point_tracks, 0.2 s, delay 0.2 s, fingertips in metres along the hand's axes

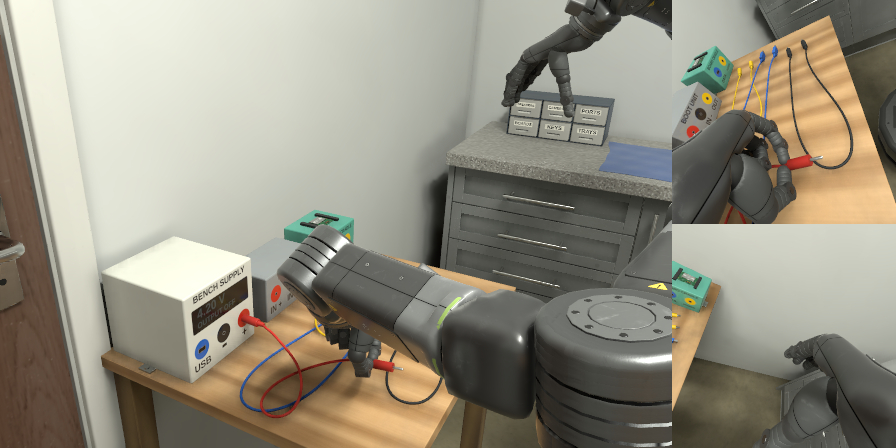R 349 -206 1001, -1 92 39, -66 -30 69, 96, tips 15 -12 123, 21 106 124, 4 106 125, -13 107 122, -28 104 102. L 41 186 747, 12 92 36, -15 38 -91, 0, tips 17 -37 106, 22 -52 107, 7 -43 68, -10 -40 60, -21 -40 55. Base. Camera 501, 1 -92 -39
0: (547.0, 31.0, 0.954)
1: (567.8, 109.3, 0.960)
2: (507.5, 98.8, 1.041)
3 thumb: (0.015, -0.012, 0.123)
4 index: (0.021, 0.106, 0.124)
5 middle: (0.004, 0.106, 0.125)
6 ring: (-0.013, 0.107, 0.122)
7 little: (-0.028, 0.104, 0.102)
10: (356.7, 284.8, 0.703)
11: (366.0, 371.8, 0.737)
12: (367.6, 362.4, 0.756)
13 thumb: (0.017, -0.037, 0.106)
14 index: (0.022, -0.052, 0.107)
15 middle: (0.007, -0.043, 0.068)
16 ring: (-0.010, -0.040, 0.060)
17 little: (-0.021, -0.040, 0.055)
base: (0.000, 0.000, 0.000)

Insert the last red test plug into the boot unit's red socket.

0: (547.1, 31.1, 0.953)
1: (567.9, 109.4, 0.960)
2: (507.6, 98.8, 1.040)
10: (351.1, 262.8, 0.712)
11: (366.2, 347.5, 0.750)
12: (359.7, 340.1, 0.767)
13 thumb: (0.020, -0.054, 0.096)
14 index: (0.022, -0.038, 0.098)
15 middle: (0.007, -0.043, 0.064)
16 ring: (-0.009, -0.041, 0.057)
17 little: (-0.021, -0.041, 0.052)
